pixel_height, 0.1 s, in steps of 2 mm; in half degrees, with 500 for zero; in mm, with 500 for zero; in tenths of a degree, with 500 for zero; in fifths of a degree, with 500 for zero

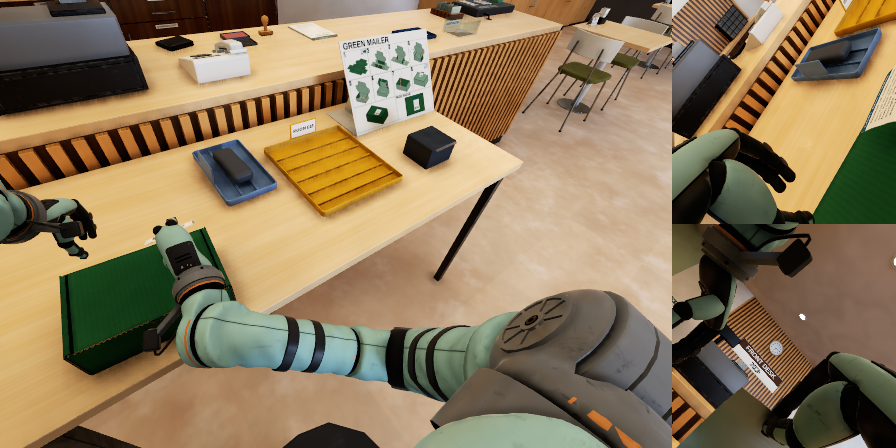R -234 387 320, -46 50 74, -27 -87 42, 0, tips 13 33 104, 14 42 105, 5 38 53. L -376 417 313, 0 100 0, 29 0 -96, 28, tips 13 -19 104, 17 -60 105, 3 -60 105. Base. Head -37 41. Camera 1364, 6 73 68, 100 -8 0

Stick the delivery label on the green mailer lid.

R170231488500500500501t501507497i501495498m500500500 L085241473500500500501t500500500i500501500m500500500 B487536502
